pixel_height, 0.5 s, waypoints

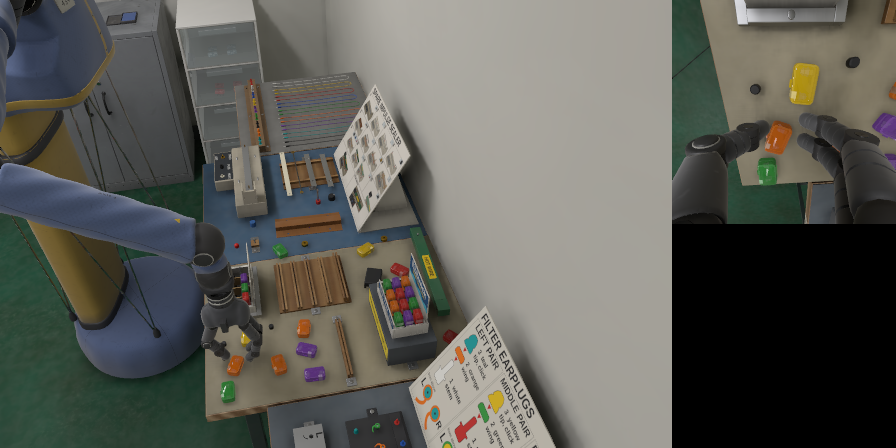R -281 1155 826, 6 100 -8, 99 -5 10, 36, tips 0 -30 177, 15 29 178, -15 29 178. Base. Camera 1188, -2 67 74, 100 3 0

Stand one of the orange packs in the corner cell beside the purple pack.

R236353023500500500498t500502500i500497500m500497500 B500500500
